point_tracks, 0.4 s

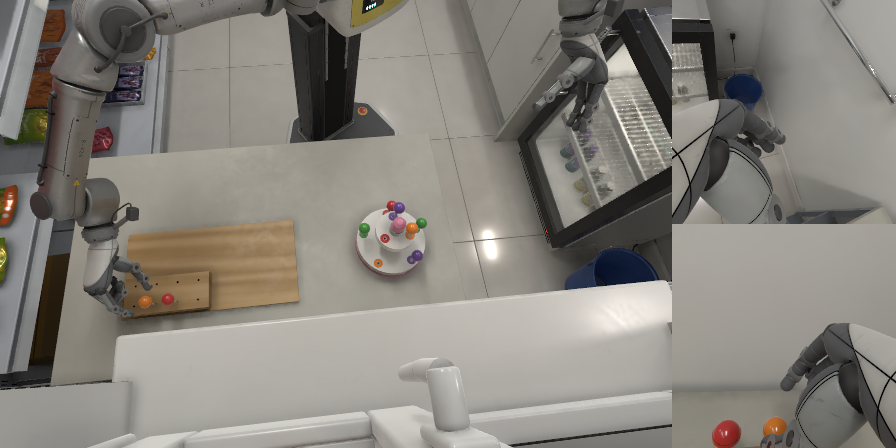R -433 163 821, 37 66 66, -32 76 -57, 31, tips 13 18 134, 16 83 136, 7 47 80, -11 43 71. L 449 -216 747, -37 86 37, -89 -20 -41, 104, tips 9 10 133, 25 -112 135, 6 -113 135, -11 -113 131. Base. Camera 950, 2 -36 -93
0: (92.7, 265.7, 0.742)
1: (143.6, 287.7, 0.836)
2: (129.1, 308.0, 0.807)
3: (0.013, 0.018, 0.134)
4: (0.016, 0.083, 0.136)
5: (0.007, 0.047, 0.080)
6: (-0.011, 0.043, 0.071)
10: (599.0, 52.7, 0.703)
11: (540.7, 103.9, 0.722)
12: (580.6, 124.1, 0.773)
13: (0.009, 0.010, 0.133)
14: (0.025, -0.112, 0.135)
15: (0.006, -0.113, 0.135)
16: (-0.011, -0.113, 0.131)
base: (0.000, 0.000, 0.000)

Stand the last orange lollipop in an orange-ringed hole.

0: (92.2, 265.6, 0.744)
1: (142.9, 287.8, 0.838)
2: (128.2, 308.0, 0.808)
3: (0.014, 0.018, 0.134)
6: (-0.011, 0.044, 0.071)
10: (599.0, 52.1, 0.703)
11: (540.7, 103.4, 0.722)
12: (580.5, 123.6, 0.773)
